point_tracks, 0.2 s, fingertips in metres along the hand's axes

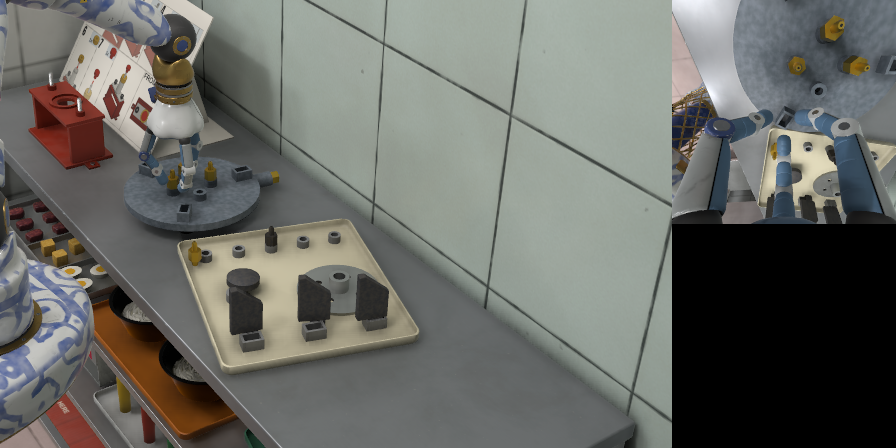R -266 -78 1883, -4 85 53, 100 5 1, 30, tips 0 -23 147, 20 11 146, -20 11 147. Base. Camera 1040, 4 -85 -53
0: (174.2, 112.3, 1.819)
1: (161.7, 175.8, 1.883)
2: (191.3, 177.3, 1.883)
3 thumb: (0.000, -0.023, 0.147)
4 index: (0.020, 0.011, 0.146)
5 middle: (-0.020, 0.011, 0.147)
base: (0.000, 0.000, 0.000)

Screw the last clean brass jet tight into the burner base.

0: (179.5, 127.4, 1.790)
1: (167.3, 195.1, 1.844)
2: (195.8, 189.3, 1.864)
5 middle: (-0.020, 0.012, 0.147)
